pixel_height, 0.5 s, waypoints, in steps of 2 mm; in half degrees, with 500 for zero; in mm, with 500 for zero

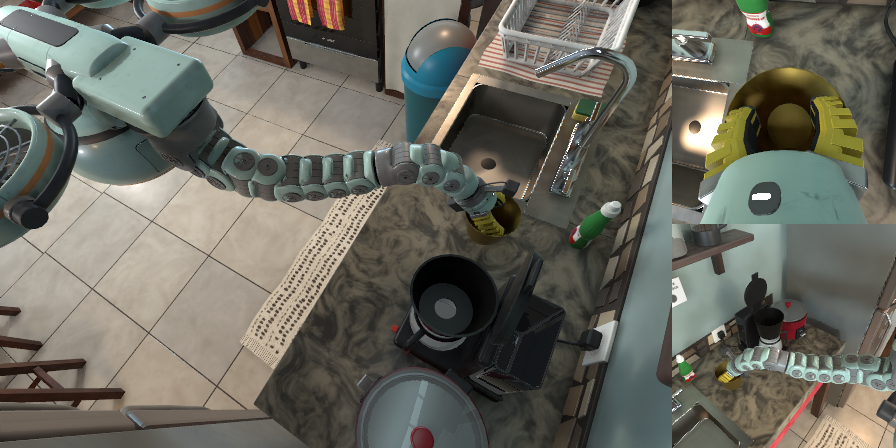R 262 728 385, 64 75 -17, -25 0 -97, 55. Camera 1746, -13 87 47, 99 14 0

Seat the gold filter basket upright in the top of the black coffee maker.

R499207562500517500513
